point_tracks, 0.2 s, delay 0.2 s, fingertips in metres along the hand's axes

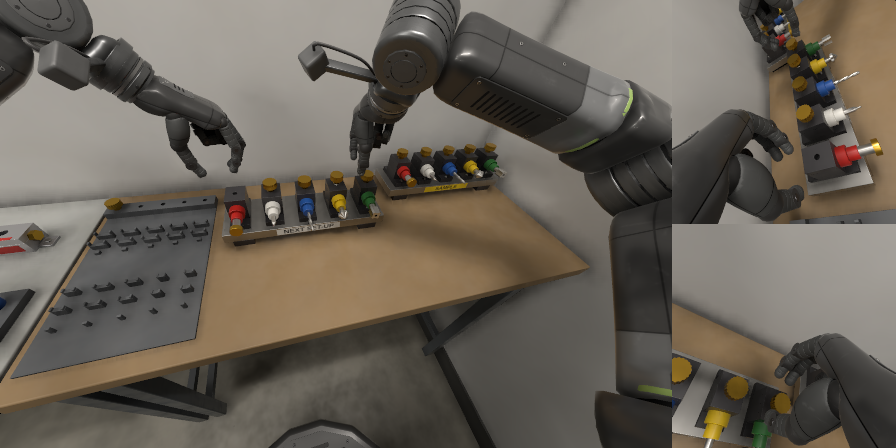R 46 -122 433, -7 69 72, -3 -72 69, 36, tips 14 22 124, 24 73 125, 6 72 125, -10 41 66, -21 39 59. L -211 -101 395, -7 69 72, -87 32 -38, 36, tips 15 -22 124, 24 -73 126, 6 -73 125, -10 -40 66, -21 -39 59. Base. Head -15 31. Camera 363, 7 -69 -72
0: (370.0, 90.6, 0.347)
1: (360.4, 167.9, 0.414)
2: (357.3, 152.7, 0.452)
3 thumb: (0.014, 0.022, 0.124)
4 index: (0.024, 0.073, 0.125)
5 middle: (0.006, 0.072, 0.125)
6 ring: (-0.010, 0.041, 0.066)
7 little: (-0.021, 0.039, 0.059)
10: (187.5, 89.5, 0.309)
11: (197.9, 169.2, 0.385)
12: (231.8, 162.2, 0.406)
13 thumb: (0.015, -0.022, 0.124)
14 index: (0.024, -0.073, 0.126)
15 middle: (0.006, -0.073, 0.125)
16 ring: (-0.010, -0.040, 0.066)
17 little: (-0.021, -0.039, 0.059)
base: (0.000, 0.000, 0.000)
head: (-0.256, 0.539)

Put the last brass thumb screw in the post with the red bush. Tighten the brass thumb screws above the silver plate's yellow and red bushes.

0: (365.4, 90.3, 0.345)
1: (361.1, 167.9, 0.413)
2: (349.5, 152.9, 0.449)
3 thumb: (0.014, 0.021, 0.124)
6 ring: (-0.010, 0.040, 0.066)
10: (128.8, 84.3, 0.305)
11: (151.7, 168.0, 0.377)
12: (186.2, 157.0, 0.407)
17 little: (-0.021, -0.039, 0.058)
